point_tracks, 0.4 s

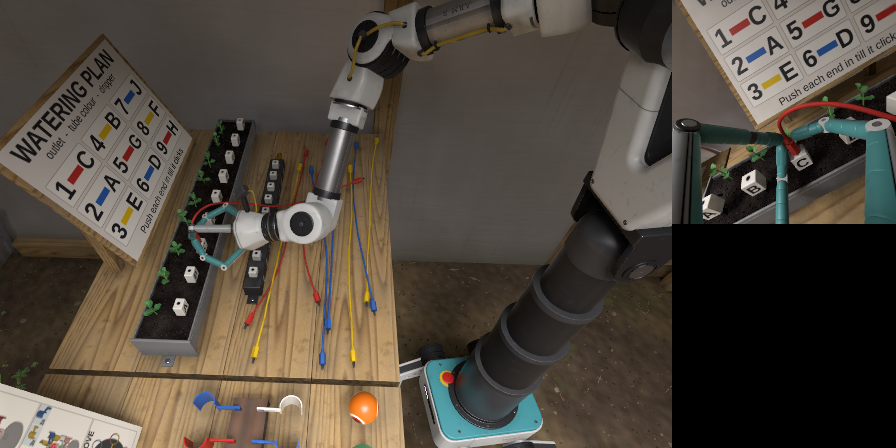R -328 32 851, -95 12 30, 31 17 93, 9, tips 0 -7 166, 15 9 169, -8 2 165. Base. Camera 786, 1 -66 -76
0: (230.9, 231.4, 0.815)
1: (177.8, 236.8, 0.837)
2: (186.9, 238.6, 0.864)
3: (0.000, -0.007, 0.166)
4: (0.015, 0.009, 0.169)
5: (-0.008, 0.002, 0.165)
base: (0.000, 0.000, 0.000)

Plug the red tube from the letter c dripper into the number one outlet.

0: (230.6, 230.5, 0.813)
1: (173.9, 235.1, 0.825)
2: (189.3, 238.2, 0.871)
3: (0.000, -0.020, 0.167)
4: (0.021, 0.012, 0.167)
5: (-0.017, 0.009, 0.166)
